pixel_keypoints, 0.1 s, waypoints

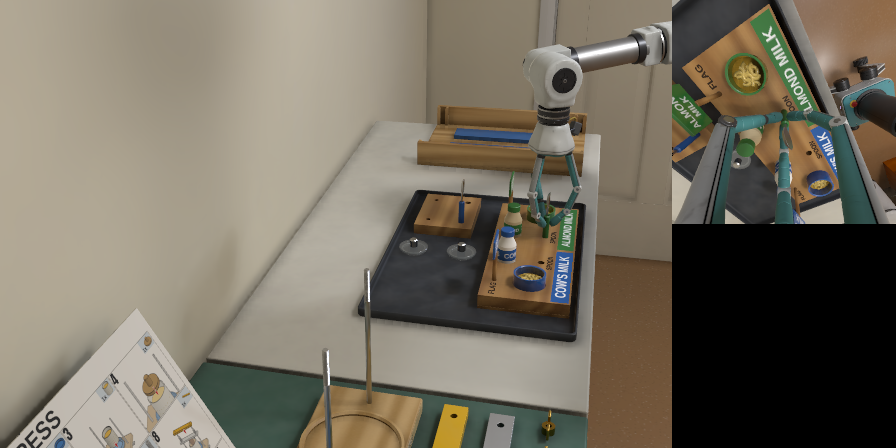R 417 -8 1738, 3 91 40, 25 38 -89, 9, tips 0 -9 199, 10 6 199, -10 6 199. Base. Camera 836, -3 -90 -44

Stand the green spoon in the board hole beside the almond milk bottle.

R711409500703488502711499499t500498500i502501500m500501500 B500500500
